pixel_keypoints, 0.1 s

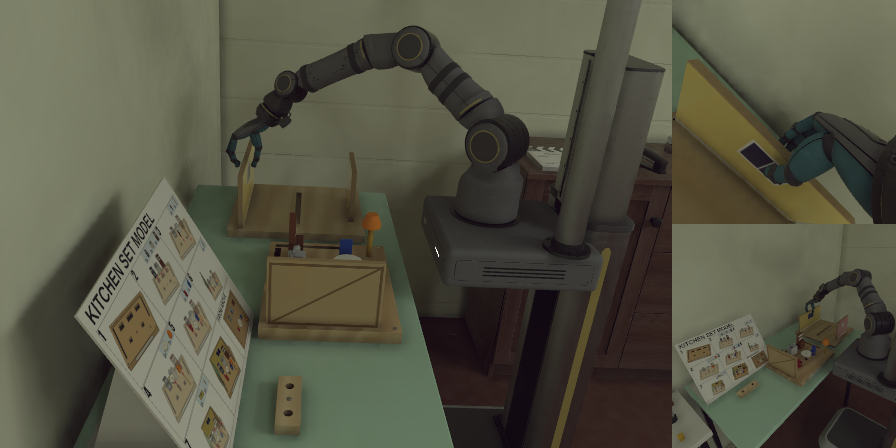R -221 -150 1545, -6 91 41, -100 -4 -5, 26, tips 12 20 105, 18 58 105, 3 58 105. Base. Camera 621, 6 -91 -41

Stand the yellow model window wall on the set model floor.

R409336501418409500402407501t500500500i500500500m500500500 B500500500
